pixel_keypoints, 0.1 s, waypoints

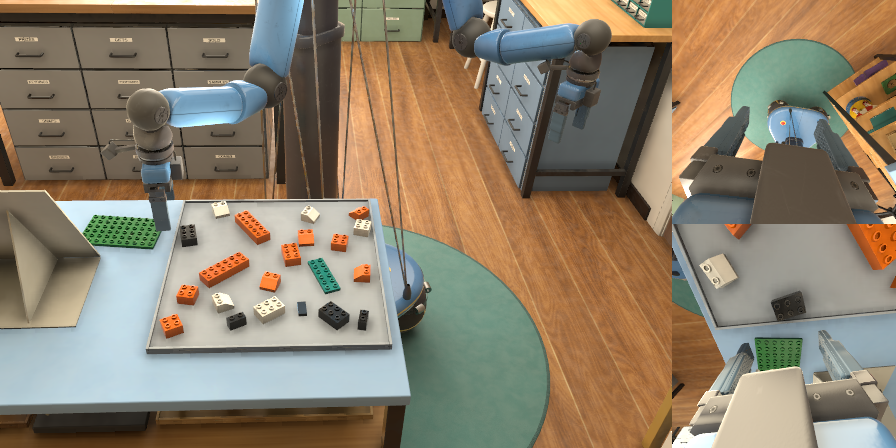R -346 -30 1289, -3 80 61, 13 60 -79, 94. L 545 -222 1499, -2 80 60, -74 39 -55, 94. Base. Camera 1698, 2 -80 -60

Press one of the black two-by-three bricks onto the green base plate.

R339411499346469489348505509 L741287500 B500500500
